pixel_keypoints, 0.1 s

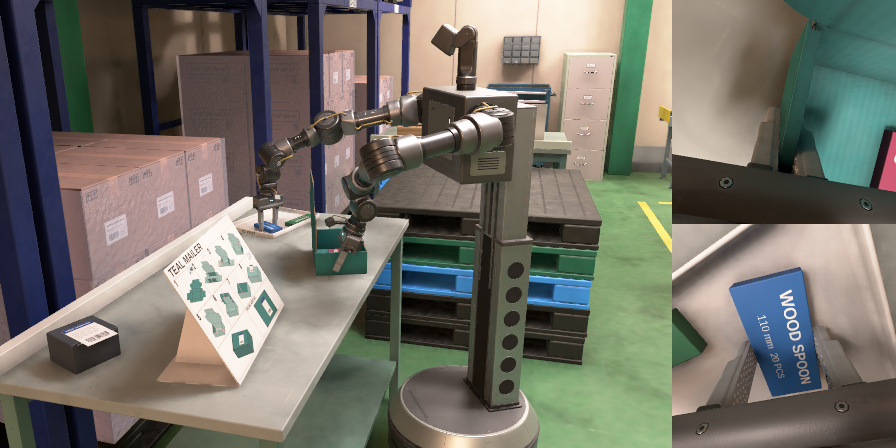R -263 3 2414, -4 94 35, -75 20 -63, 53. L 2 134 1963, -40 89 24, -8 -30 95, 9. Base. Camera 1589, -1 -95 -30

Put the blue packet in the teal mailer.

R432452499438494497425499500 L515512500499560498500563502 B500500500
